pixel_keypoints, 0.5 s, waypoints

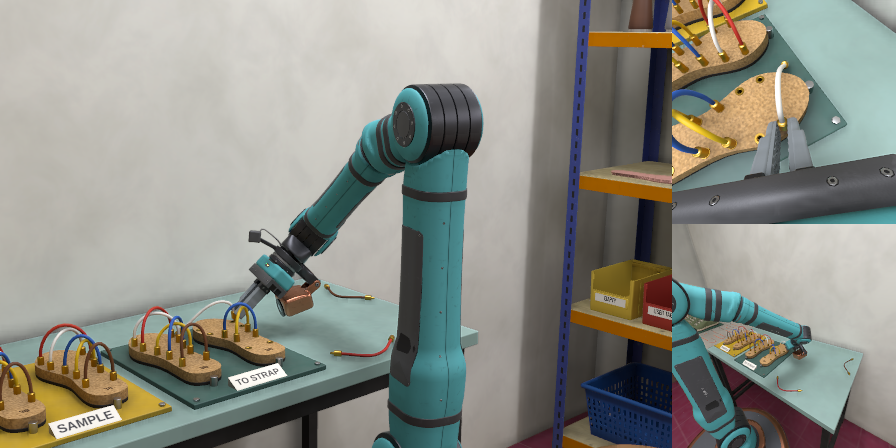R -198 178 1871, -68 73 -10, -39 -25 88, 10. Camera 627, 1 -98 -21

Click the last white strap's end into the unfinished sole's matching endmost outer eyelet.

R440565499404634502401629497
